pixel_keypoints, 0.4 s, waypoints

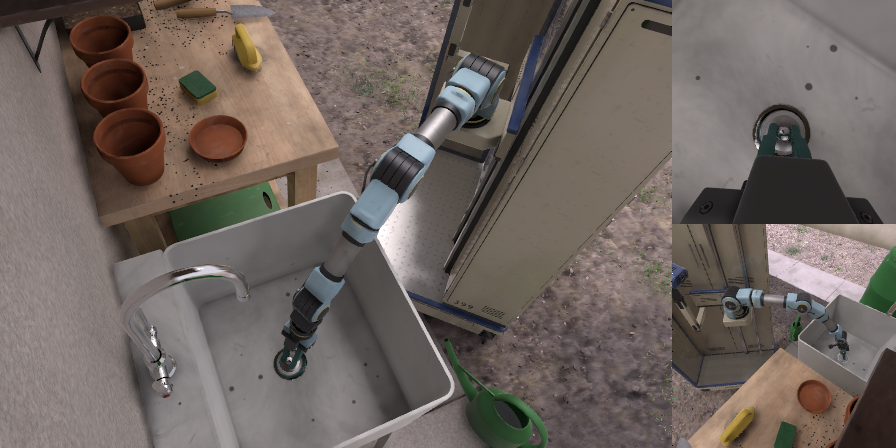R -125 364 1363, -28 73 63, -79 -55 29, 19. Camera 1926, 6 -53 -85

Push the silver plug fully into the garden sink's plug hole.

R463662499461712498445692501
